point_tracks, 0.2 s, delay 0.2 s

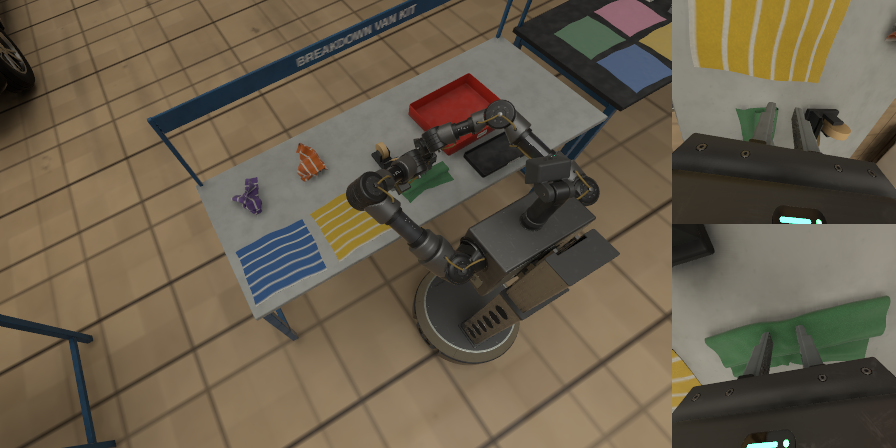R 387 -231 1616, 9 44 89, 87 -48 15, 34. L 235 -162 1479, -9 15 98, -49 -87 9, 24. Base. Camera 1407, -9 -45 -89
0: (422.8, 156.7, 1.509)
1: (414.5, 175.3, 1.613)
2: (424.2, 170.0, 1.620)
10: (398.7, 176.5, 1.361)
11: (388.3, 180.0, 1.481)
12: (393.5, 189.0, 1.477)
base: (0.000, 0.000, 0.000)

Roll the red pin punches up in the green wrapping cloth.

0: (425.5, 154.3, 1.496)
1: (417.2, 172.1, 1.601)
2: (426.5, 168.9, 1.604)
10: (403.2, 175.5, 1.374)
11: (393.5, 180.3, 1.495)
12: (398.7, 189.1, 1.489)
